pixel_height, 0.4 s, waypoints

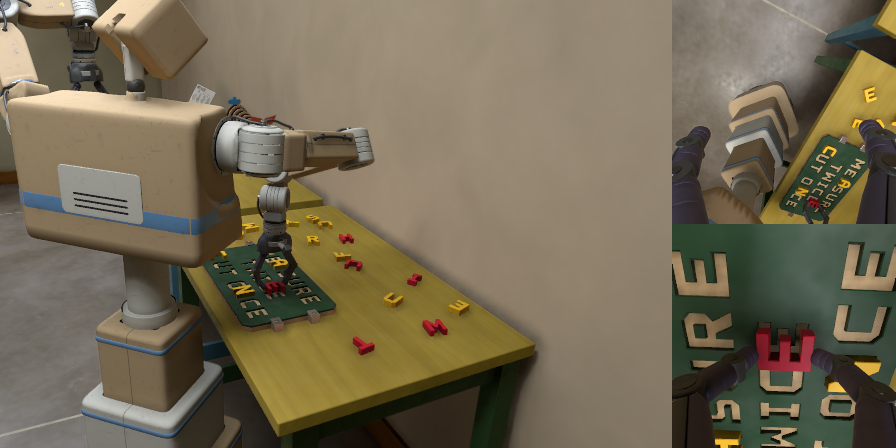R -130 668 1288, 1 100 0, -89 0 -46, 44, tips 0 -30 146, 0 31 146. L -683 299 1541, 0 100 0, 58 0 81, 126, tips 0 75 146, 0 -74 147. Base. Camera 701, 2 36 93, 100 -5 0

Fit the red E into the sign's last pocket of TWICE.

R274283029501500500485t500514496i500479494 L091116402 B500500500
